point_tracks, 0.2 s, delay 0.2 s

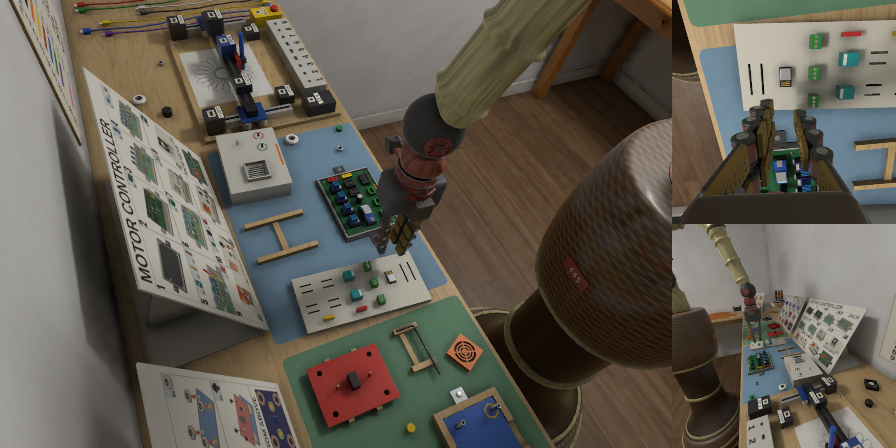R 97 32 826, -11 57 81, -94 22 -28, 21. Base. Camera 755, 10 -58 -81
0: (405.2, 199.6, 0.729)
1: (399.9, 238.5, 0.832)
2: (379.1, 243.8, 0.820)
base: (0.000, 0.000, 0.000)

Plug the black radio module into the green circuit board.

0: (410.3, 231.1, 0.726)
1: (404.9, 267.0, 0.828)
2: (383.9, 272.3, 0.817)
